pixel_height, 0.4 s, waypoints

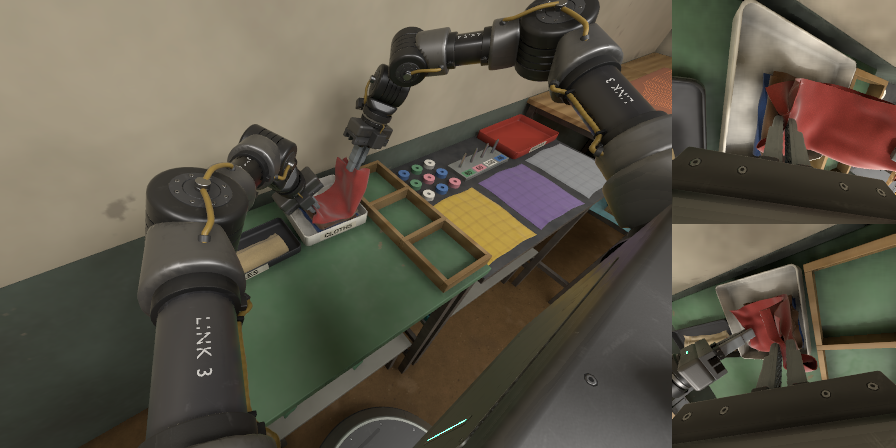R 67 475 640, -31 94 -15, 79 34 50, 8. L -35 560 573, 35 86 37, 75 -49 45, 5. Base. Camera 615, 3 74 67, 100 -5 0

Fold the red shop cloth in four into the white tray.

R351168134502500497496 L312205055500500500498
